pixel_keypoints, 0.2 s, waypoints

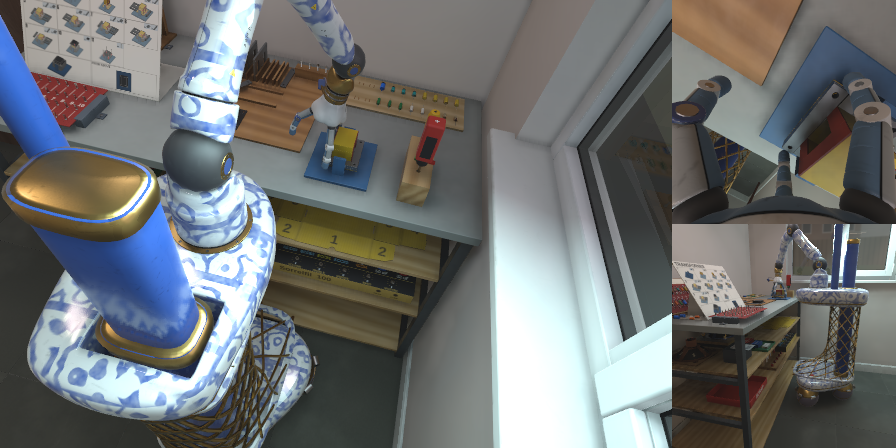R -48 -222 1087, -30 55 78, 92 37 10, 138, tips 0 -71 147, 67 39 148, -70 41 146. Base. Camera 1628, 10 -62 -78

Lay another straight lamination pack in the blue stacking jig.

R493325501452358500509394501t500499500i503501498m500500500 B500500500
